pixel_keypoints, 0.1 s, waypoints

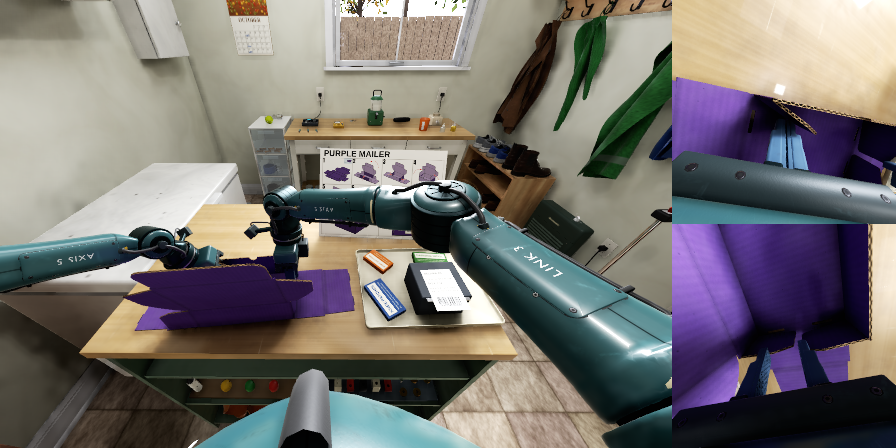R -108 139 562, 1 88 48, -6 -48 88, 36. L -305 148 615, 32 54 78, 93 -34 -14, 0. Base. Camera 537, 0 -78 -62

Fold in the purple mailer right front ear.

R452527515456599509458573519 L328570457377594449368600455 B500500500
